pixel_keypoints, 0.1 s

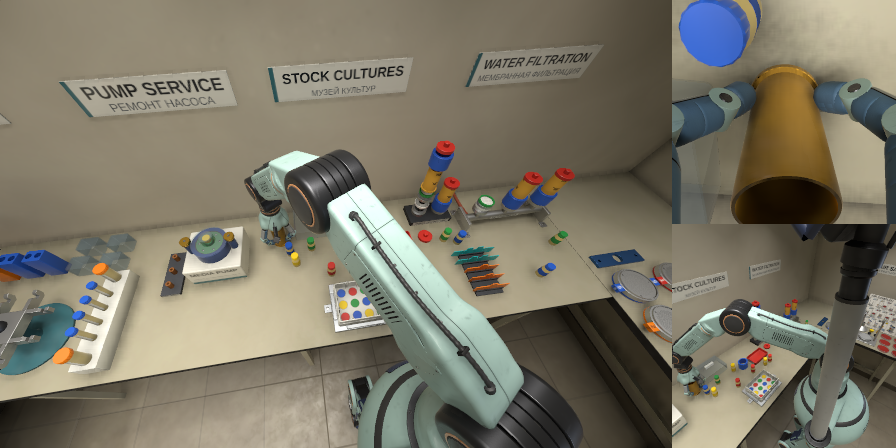R -197 43 872, -1 58 81, -97 -21 14, 41, tips 0 -28 147, 25 15 147, -25 15 147. Base. Head -9 54. Camera 770, 0 -58 -81

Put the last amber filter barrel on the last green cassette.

R436486500449519501437515498t500508496i490493495m510494495 B500500500
